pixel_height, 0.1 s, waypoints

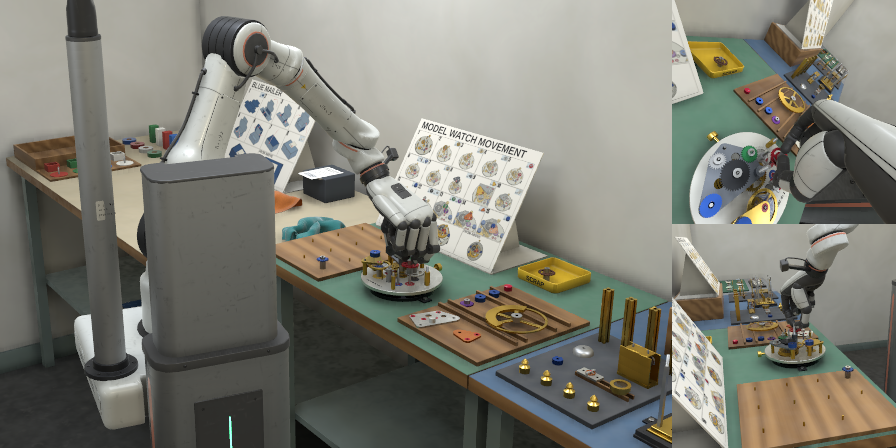R 158 794 1971, 0 100 0, 77 0 -64, 0, tips 24 52 155, 26 77 157, 10 64 89, -15 61 79, -32 60 72. Base. Camera 872, 0 34 94, 100 0 0

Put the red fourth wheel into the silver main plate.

R408271060500498500501t501508496i501493496m500500500r500500501l501500500 B500500500
